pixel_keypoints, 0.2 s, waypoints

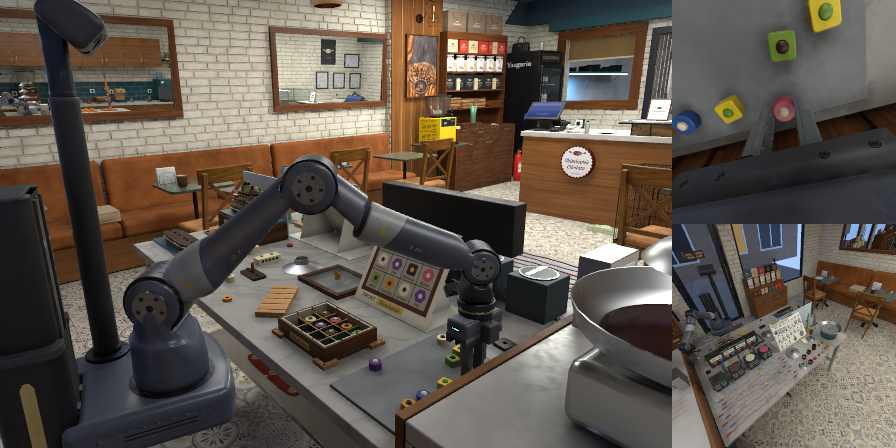R 268 285 931, 3 96 27, 80 -19 57, 26. Base. Camera 561, -3 -96 -26

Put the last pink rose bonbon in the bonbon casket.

R637620496628710498641699494 B500500500
